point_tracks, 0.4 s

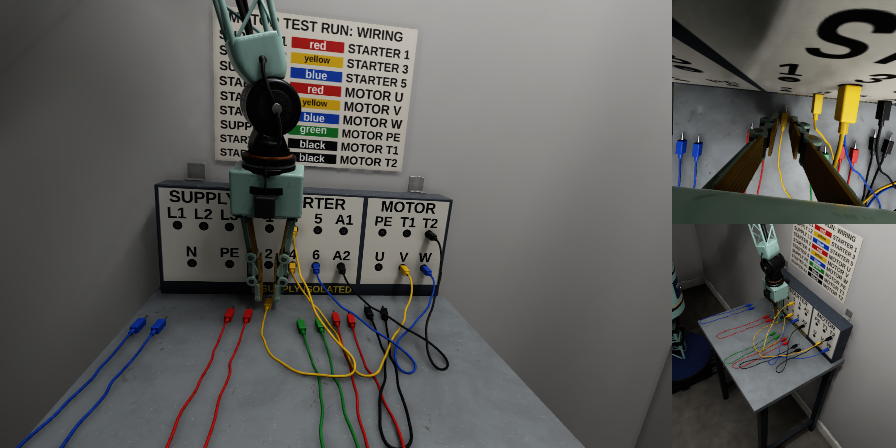R -134 124 660, -8 92 38, 99 5 10, 22. Base. Camera 337, 7 -97 -24
0: (267.5, 230.5, 0.614)
1: (256.1, 285.8, 0.658)
2: (277.8, 286.5, 0.662)
base: (0.000, 0.000, 0.000)

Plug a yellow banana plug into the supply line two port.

0: (267.4, 232.5, 0.615)
1: (256.2, 287.6, 0.659)
2: (277.8, 288.3, 0.663)
